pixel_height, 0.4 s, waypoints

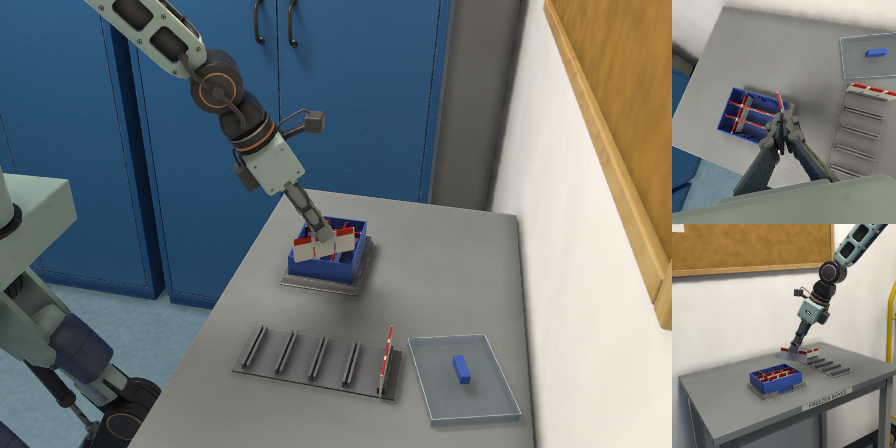R -11 486 786, 48 86 15, 32 -1 -95, 1. Base. Camera 608, 1 52 85, 100 -2 0

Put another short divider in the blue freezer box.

R324204119502555497499 B500500500
